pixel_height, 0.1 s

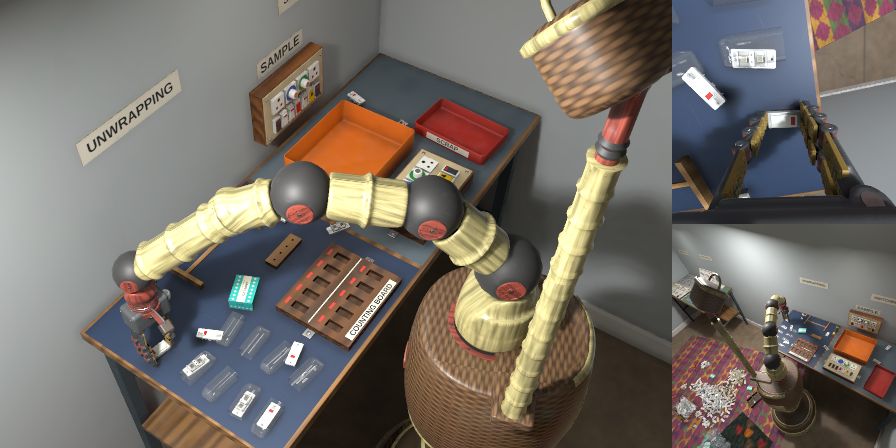R -402 1436 901, 0 100 0, -69 0 -72, 47. Base. Camera 1474, 0 75 66, 100 0 0

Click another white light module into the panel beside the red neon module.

R157346040500500500490 B500500500
